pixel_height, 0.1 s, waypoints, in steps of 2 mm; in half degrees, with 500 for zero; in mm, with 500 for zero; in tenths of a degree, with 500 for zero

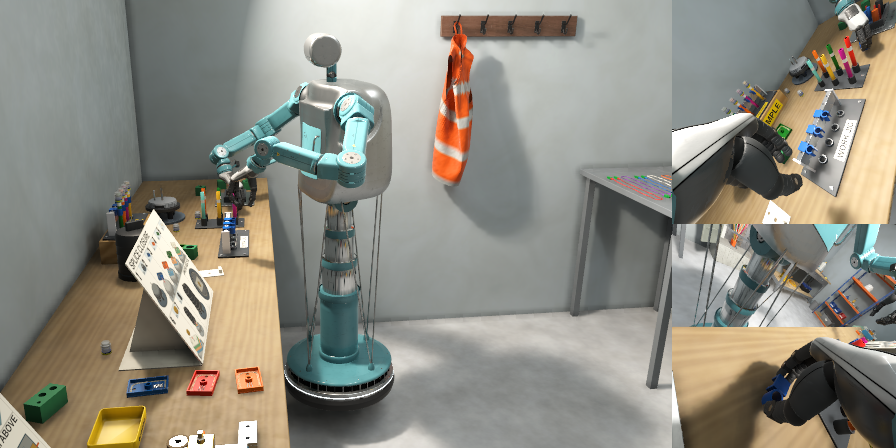R -414 741 2556, 0 100 0, 60 0 -80, 35, tips 15 21 124, 21 71 125, 4 71 125. L -307 587 2053, 0 100 0, 93 0 -38, 29, tips 15 -25 124, 21 -68 126, 4 -68 125. Base. Camera 1639, 0 31 95, 100 0 0

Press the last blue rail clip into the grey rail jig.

R234181499500515500486t501509498i500494499m500497499 L243201526t500500500i500500500m499500500 B500500500
